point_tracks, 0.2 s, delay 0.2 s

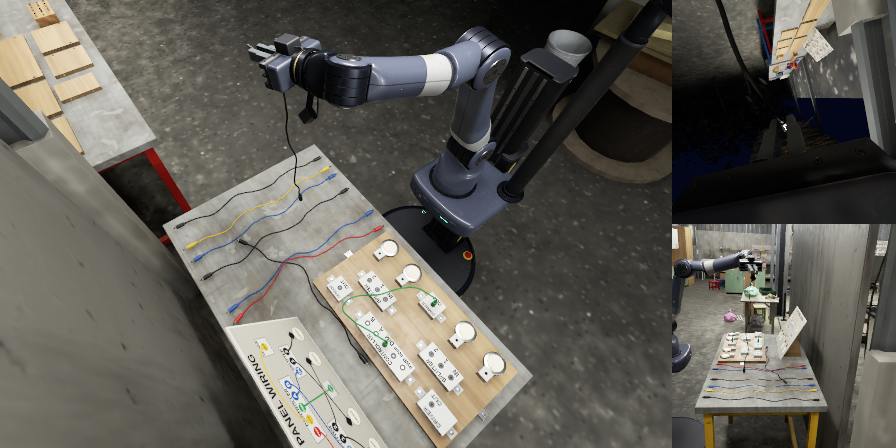R -149 -331 666, -74 -46 49, -66 64 -39, 10. Base. Camera 1008, 3 -50 -87
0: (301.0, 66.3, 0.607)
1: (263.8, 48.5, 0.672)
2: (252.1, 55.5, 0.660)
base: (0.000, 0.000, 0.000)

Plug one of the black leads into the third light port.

0: (328.6, 97.5, 0.612)
1: (291.7, 84.1, 0.688)
2: (283.8, 87.3, 0.679)
